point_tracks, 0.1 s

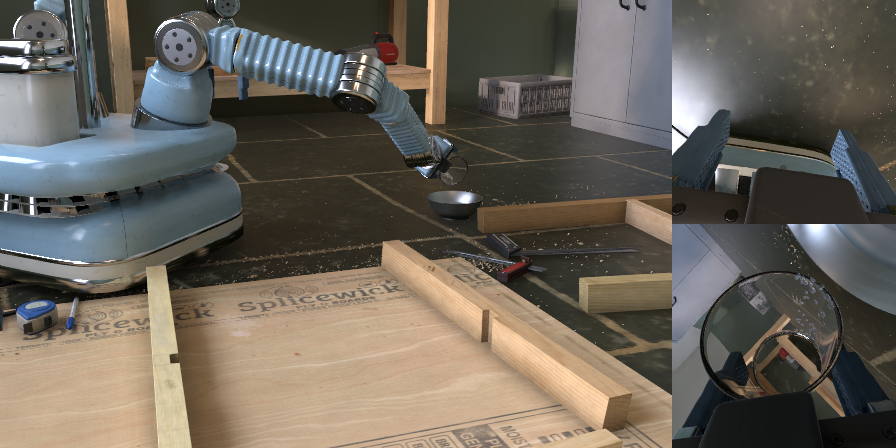R 275 -164 1982, 35 3 94, -59 78 20, 75. L -284 -337 1979, 1 96 27, 89 12 -44, 94. Camera 523, -1 -96 -28
0: (430.0, 154.9, 1.870)
1: (452.3, 145.4, 1.973)
2: (429.7, 174.4, 1.992)
10: (223.3, 45.6, 1.946)
11: (243.8, 94.0, 1.953)
12: (207.5, 92.1, 2.004)

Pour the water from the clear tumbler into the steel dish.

0: (428.6, 152.3, 1.874)
1: (448.3, 146.6, 1.981)
2: (429.5, 173.6, 1.992)
10: (223.2, 45.6, 1.946)
11: (243.8, 94.0, 1.953)
12: (207.5, 92.1, 2.004)
